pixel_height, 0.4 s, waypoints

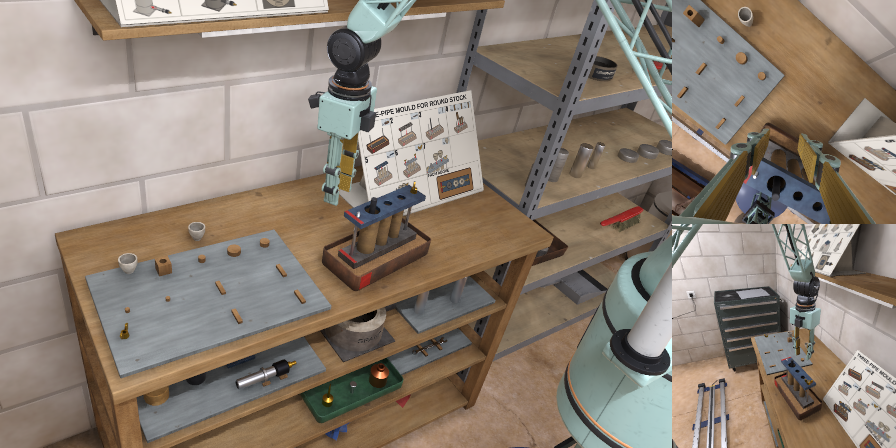R 93 754 1159, 2 100 0, 45 -1 89, 56. Camera 947, 7 59 80, 99 -11 0

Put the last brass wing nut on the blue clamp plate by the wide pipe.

R284215162499489502500
